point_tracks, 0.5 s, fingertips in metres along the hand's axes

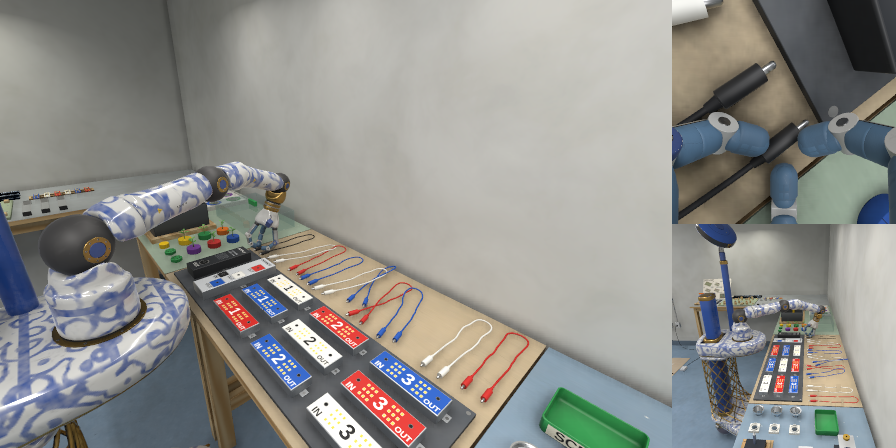R -286 89 1190, -33 94 9, -91 -34 22, 21, tips 0 -19 132, 16 9 132, -16 9 132. Base. Camera 538, 1 -93 -37
0: (267.4, 216.4, 1.179)
1: (262.1, 249.2, 1.185)
2: (252.4, 245.2, 1.194)
3 thumb: (0.000, -0.019, 0.132)
4 index: (0.016, 0.009, 0.132)
5 middle: (-0.016, 0.009, 0.132)
base: (0.000, 0.000, 0.000)

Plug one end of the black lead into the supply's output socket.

0: (267.4, 214.6, 1.175)
1: (261.9, 247.5, 1.182)
2: (252.2, 243.3, 1.192)
4 index: (0.016, 0.009, 0.133)
5 middle: (-0.016, 0.009, 0.133)
